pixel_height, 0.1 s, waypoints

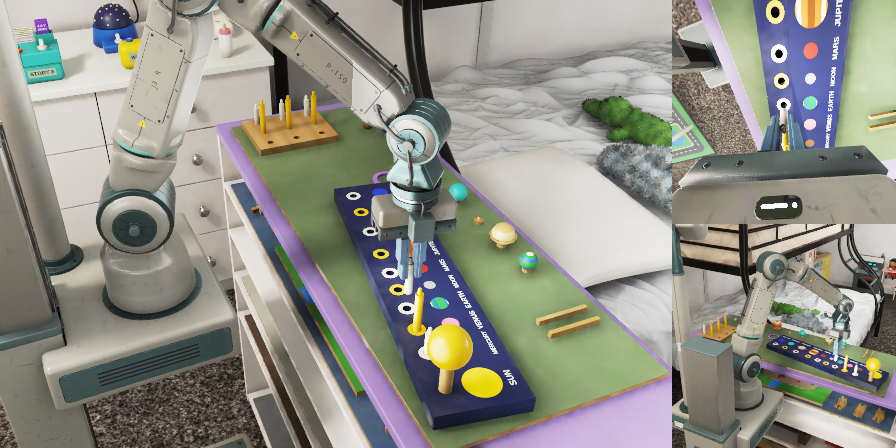R 103 642 842, -1 100 0, 97 0 23, 10. Base. Camera 754, -1 56 83, 100 1 0

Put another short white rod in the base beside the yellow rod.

R408282086500500499490 B500500500
